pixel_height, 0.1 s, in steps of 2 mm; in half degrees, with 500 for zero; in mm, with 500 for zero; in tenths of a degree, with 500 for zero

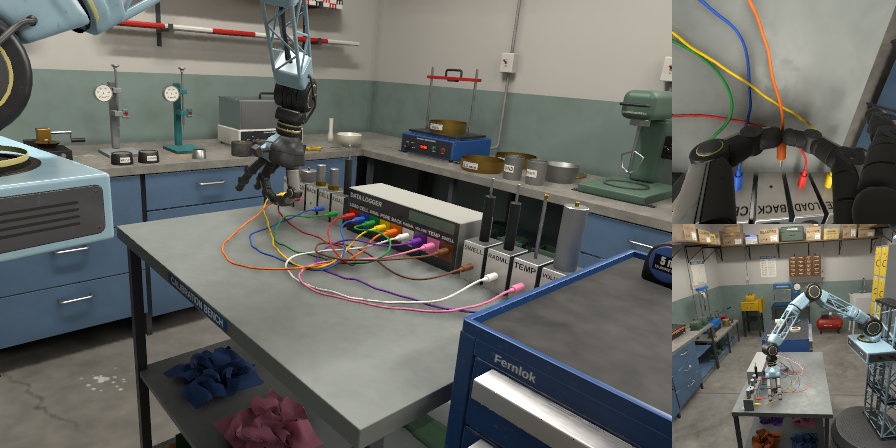R -136 340 1271, -16 98 6, -71 -16 68, 0, tips 0 -14 158, 30 110 168, 0 8 160, -30 110 168. Base. Camera 1242, 2 29 96, 100 -6 0

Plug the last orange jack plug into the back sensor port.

R283204444501504504500t500502499i500500500m500497498r500500500 B500500500
